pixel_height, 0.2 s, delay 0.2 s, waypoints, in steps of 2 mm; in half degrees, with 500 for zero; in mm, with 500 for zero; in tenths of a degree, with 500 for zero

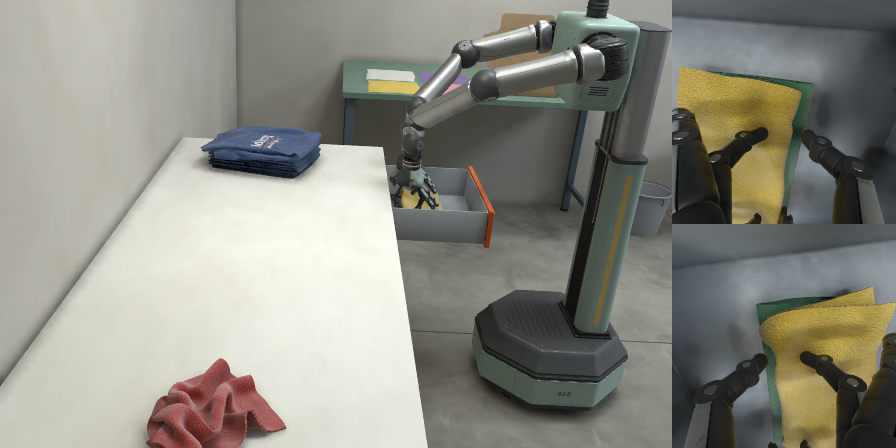R 300 920 2371, 0 100 1, 100 0 -5, 36, tips 0 -28 145, 23 102 129, 0 26 147, -23 102 129. L 287 917 2195, -1 100 -1, -100 -1 3, 37, tips 0 28 145, 23 -99 132, 0 -26 147, -23 -103 129. Base. Camera 1625, 2 41 91, 100 -5 0

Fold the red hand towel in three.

R411177376500500500499t500500500i500500500m500500500r500500500 L412195378500500501499t500500500i500496496m500500500r500500500 B500500500
